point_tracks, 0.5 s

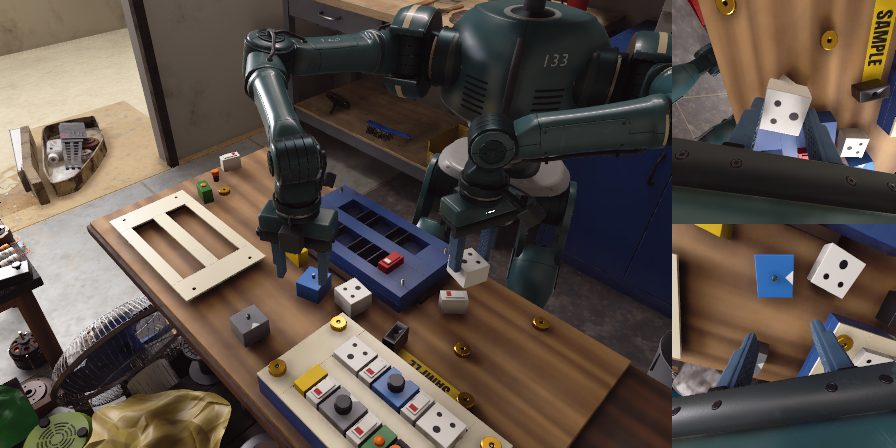R -55 78 826, 1 80 61, 97 15 -21, 59. L 212 55 817, 1 80 60, -91 26 -33, 44. Base. Camera 672, 0 -79 -61
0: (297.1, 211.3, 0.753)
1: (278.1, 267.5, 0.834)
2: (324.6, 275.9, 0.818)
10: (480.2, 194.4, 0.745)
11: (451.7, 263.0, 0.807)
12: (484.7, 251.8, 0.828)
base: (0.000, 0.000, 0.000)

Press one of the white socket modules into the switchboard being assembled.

0: (237.2, 237.9, 0.729)
1: (232.7, 284.4, 0.825)
2: (260.1, 312.1, 0.777)
10: (429.5, 161.8, 0.831)
11: (411.9, 227.5, 0.888)
12: (432.6, 215.5, 0.916)
